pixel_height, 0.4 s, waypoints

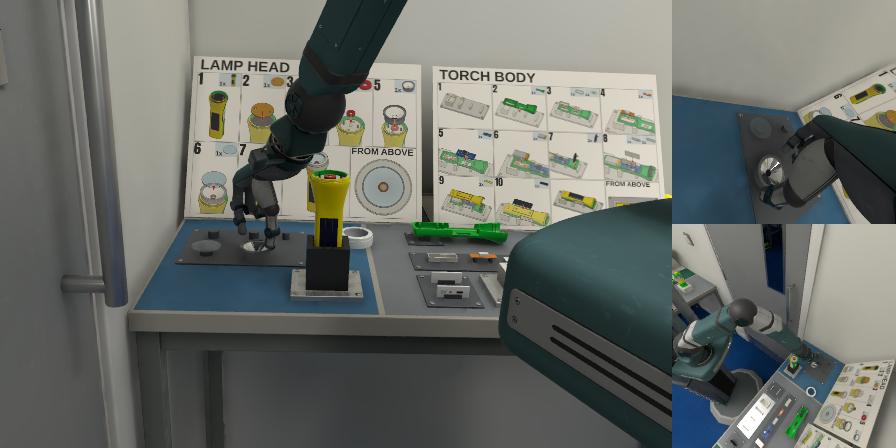R -107 331 849, 0 100 -1, -67 1 75, 36, tips 15 12 125, 15 82 126, 6 43 74. Camera 372, 1 34 94, 100 -4 0

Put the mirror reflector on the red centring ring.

R255244021500500500501t500500500i500500500m500500500
